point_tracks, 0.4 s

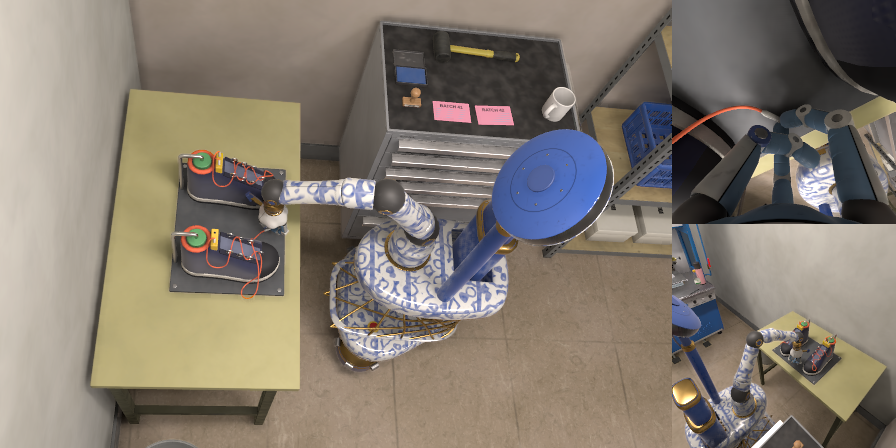R -200 12 2152, -11 40 91, 90 -35 26, 12, tips 0 28 103, 7 0 134, -7 0 134. Base. Camera 1962, 17 -43 -89
0: (272.5, 210.9, 2.043)
1: (266.8, 228.7, 2.147)
2: (276.3, 225.1, 2.156)
3: (0.000, 0.028, 0.103)
4: (0.007, 0.000, 0.134)
5: (-0.007, 0.000, 0.134)
base: (0.000, 0.000, 0.000)

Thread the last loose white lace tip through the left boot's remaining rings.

0: (272.0, 211.5, 2.044)
1: (266.7, 229.2, 2.149)
2: (275.3, 225.9, 2.157)
4: (-0.005, -0.002, 0.126)
5: (0.005, -0.002, 0.127)
